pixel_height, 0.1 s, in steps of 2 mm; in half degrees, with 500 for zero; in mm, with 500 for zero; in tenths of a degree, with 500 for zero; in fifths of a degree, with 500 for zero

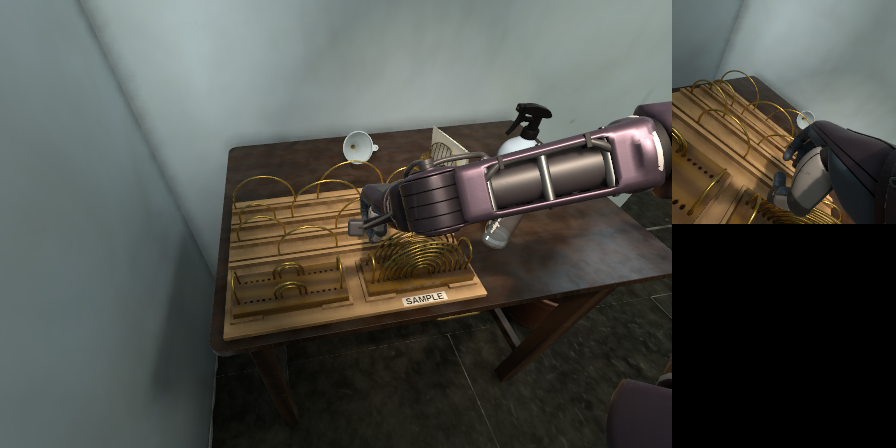R 52 379 360, -12 99 12, -19 -14 97, 9, tips 14 24 90, 15 54 92, 6 37 62, -9 34 55, -18 33 50. Base. Head -12 46. Camera 1245, 0 72 70, 100 0 0

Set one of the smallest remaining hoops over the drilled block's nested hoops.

R395212437498500500499t500500500i499499500m500500500r500500500l500500500 E500500
